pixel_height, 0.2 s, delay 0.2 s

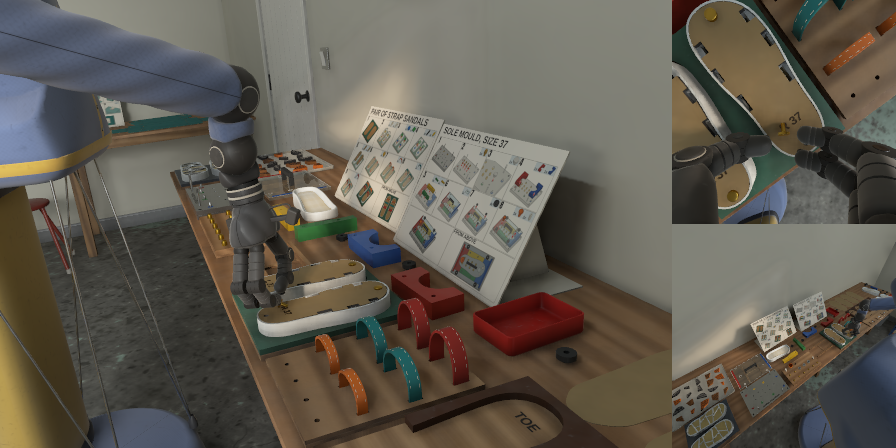R -146 431 915, 14 99 -6, -35 -1 -94, 27, tips 0 -26 159, 15 24 160, -15 24 160. Base. Camera 474, -3 32 95, 100 9 0

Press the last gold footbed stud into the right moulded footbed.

R275302033500500500501t500500500i500500500m500500501 B500500500
